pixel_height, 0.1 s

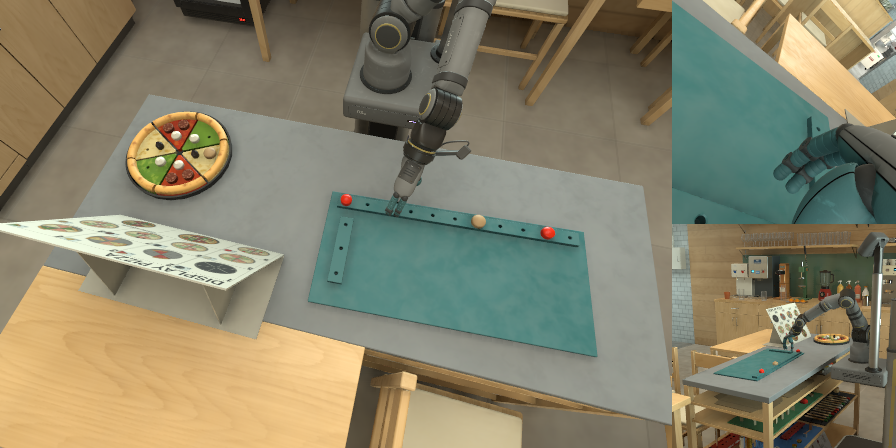R 139 693 372, 0 100 0, -56 0 -83, 47, tips 13 9 104, 18 69 106, 3 69 105. Base. Camera 763, -1 91 42, 100 1 0

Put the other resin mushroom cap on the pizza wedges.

R434206070500500500501t500500500i500499500m500500500 B500500500
